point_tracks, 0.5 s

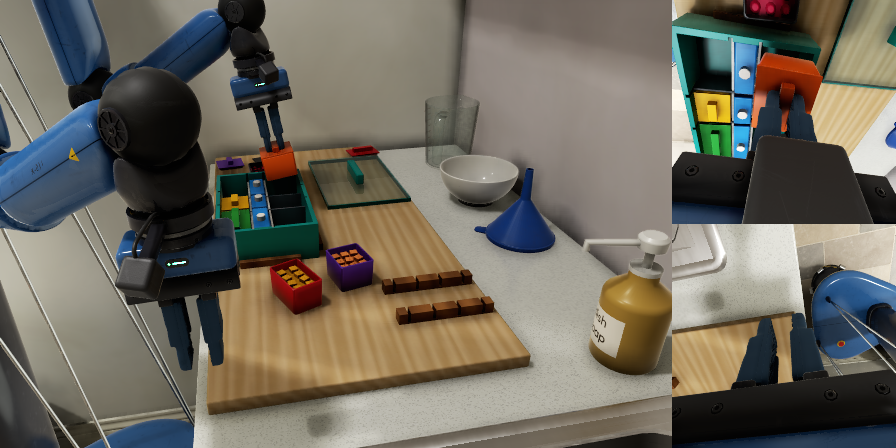R -129 119 509, 6 90 43, -98 14 -14, 17. L -110 -144 949, 18 89 42, 97 -24 9, 10. Base. Camera 445, -2 -89 -45
0: (175.7, 235.3, 0.458)
1: (219.8, 344.7, 0.511)
2: (179.7, 351.3, 0.506)
10: (256.6, 73.7, 0.898)
11: (281.4, 139.8, 0.950)
12: (264.6, 143.7, 0.947)
base: (0.000, 0.000, 0.000)

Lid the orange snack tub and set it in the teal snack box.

0: (175.5, 235.6, 0.458)
1: (219.6, 344.8, 0.511)
2: (179.6, 351.5, 0.506)
10: (259.9, 79.4, 0.902)
11: (279.6, 146.1, 0.954)
12: (268.5, 148.3, 0.952)
